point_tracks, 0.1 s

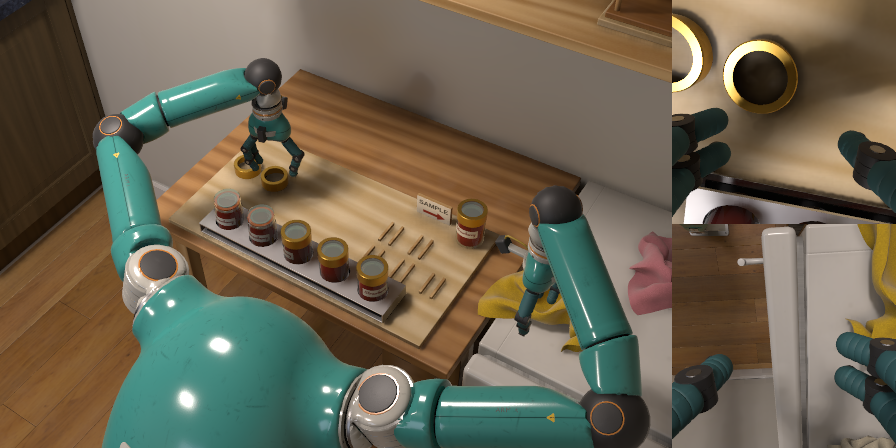R 325 140 1452, 4 68 73, 56 -62 55, 63, tips 0 -41 146, 12 40 146, -12 40 147. L -129 -123 1888, 5 68 73, 92 25 -29, 67, tips 0 42 145, 12 -42 146, -12 -41 146. Base. Camera 1383, -4 -68 -73
0: (544.3, 261.2, 1.364)
1: (523.1, 326.6, 1.429)
2: (545.3, 292.2, 1.475)
3: (0.000, -0.041, 0.146)
4: (0.012, 0.040, 0.146)
5: (-0.012, 0.040, 0.147)
10: (268.2, 121.5, 1.800)
11: (292.6, 169.7, 1.875)
12: (255.5, 160.4, 1.900)
13: (0.000, 0.042, 0.145)
14: (0.012, -0.042, 0.146)
15: (-0.012, -0.041, 0.146)
base: (0.000, 0.000, 0.000)

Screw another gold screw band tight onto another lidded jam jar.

0: (544.4, 261.3, 1.364)
1: (523.1, 326.7, 1.429)
2: (545.4, 292.2, 1.475)
10: (266.8, 121.2, 1.832)
11: (292.7, 162.3, 1.920)
12: (252.1, 164.5, 1.921)
13: (0.000, 0.043, 0.145)
